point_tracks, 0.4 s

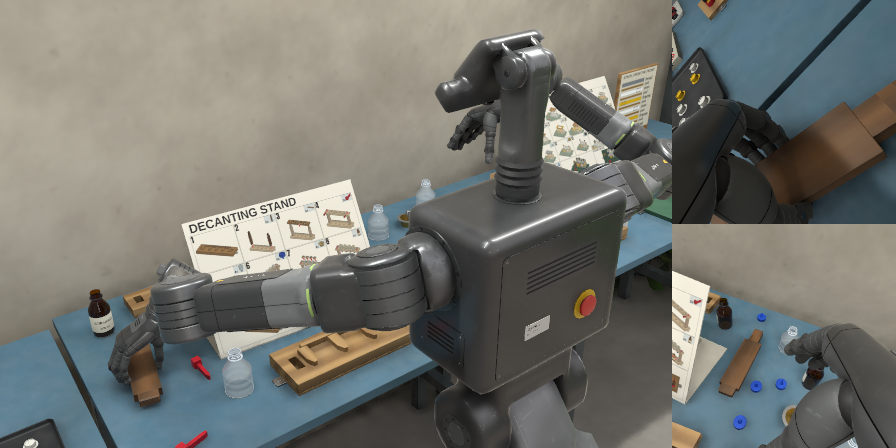R 305 -165 1539, -32 93 21, -55 -36 75, 96, tips 15 -12 123, 21 106 124, 4 106 125, -13 107 122, -28 104 102. L -404 300 1409, 4 89 45, 93 -20 30, 50, tips 16 -14 124, 21 -79 125, 4 -80 125, -13 -79 122, -27 -77 109. Base. Camera 910, -4 -89 -45
0: (488.7, 99.2, 1.514)
1: (487.8, 157.4, 1.495)
2: (452.0, 143.2, 1.583)
3: (0.015, -0.012, 0.123)
4: (0.021, 0.106, 0.124)
5: (0.004, 0.106, 0.125)
6: (-0.013, 0.107, 0.122)
7: (-0.028, 0.104, 0.102)
10: (130.2, 319.5, 1.355)
11: (157.7, 362.9, 1.419)
12: (123.3, 371.8, 1.398)
13: (0.016, -0.014, 0.124)
14: (0.021, -0.079, 0.125)
15: (0.004, -0.080, 0.125)
16: (-0.013, -0.079, 0.122)
17: (-0.027, -0.077, 0.109)
base: (0.000, 0.000, 0.000)

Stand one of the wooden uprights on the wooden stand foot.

0: (488.9, 99.1, 1.514)
1: (488.0, 157.3, 1.495)
2: (452.1, 143.1, 1.582)
10: (120.2, 284.5, 1.310)
11: (146.8, 330.0, 1.376)
12: (118.8, 336.9, 1.362)
13: (0.018, -0.048, 0.116)
14: (0.020, -0.060, 0.121)
15: (0.004, -0.069, 0.123)
16: (-0.012, -0.075, 0.121)
17: (-0.027, -0.075, 0.109)
